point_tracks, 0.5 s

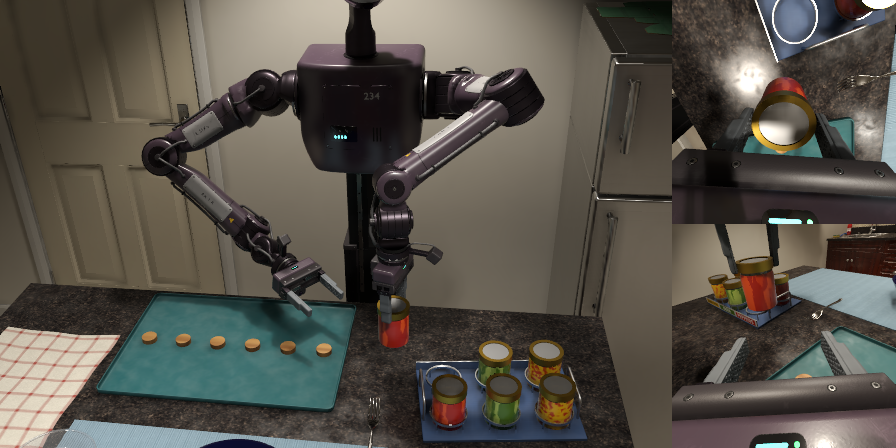R -29 177 1673, 65 52 -55, -75 35 -56, 84. L 122 174 1552, 4 87 50, -44 46 -77, 69. Base. Camera 1101, -4 -87 -49
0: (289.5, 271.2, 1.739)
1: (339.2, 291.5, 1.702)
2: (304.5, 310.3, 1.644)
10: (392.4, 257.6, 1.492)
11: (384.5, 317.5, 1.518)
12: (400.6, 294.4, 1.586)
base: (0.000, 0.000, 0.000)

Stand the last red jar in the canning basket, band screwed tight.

0: (266.0, 261.0, 1.728)
1: (315.5, 281.1, 1.691)
2: (279.7, 299.8, 1.633)
10: (442.8, 275.5, 1.446)
11: (435.1, 335.2, 1.476)
12: (447.5, 314.1, 1.535)
